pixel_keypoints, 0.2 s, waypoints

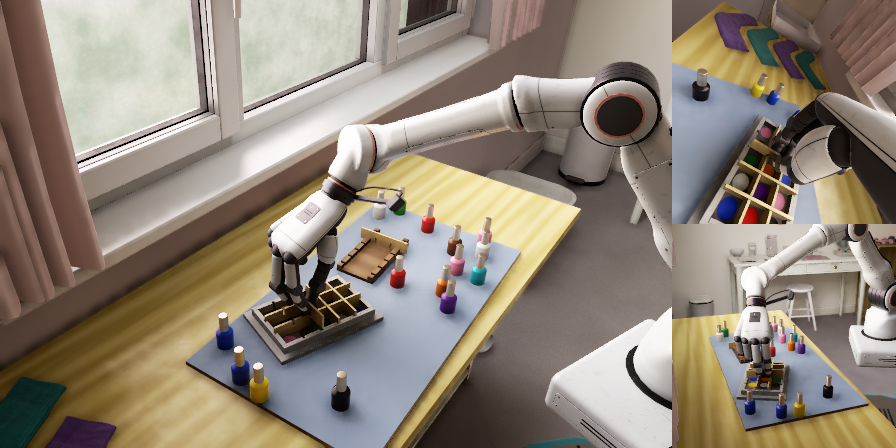R -55 136 1107, -3 88 48, -82 25 -51, 0, tips 21 56 176, 34 77 177, 8 77 177, -14 61 80, -31 59 72. Camera 782, 3 -84 -54

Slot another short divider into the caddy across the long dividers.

R470525500475606501464613499t500500500i499502500m500501500r500499500l501500501
